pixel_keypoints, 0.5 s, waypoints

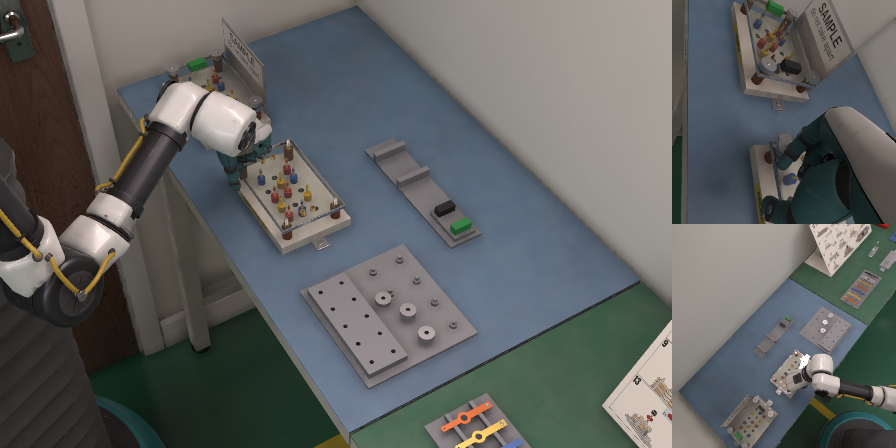R -157 -82 1545, 1 68 74, 8 -74 67, 17, tips 15 23 124, 15 66 125, 6 44 74, -10 40 66, -21 39 59. Base. Camera 1145, -1 -68 -74

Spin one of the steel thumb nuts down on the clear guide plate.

R387333502392432501395405503t500500500i499507500m500500500r500500500l500500500
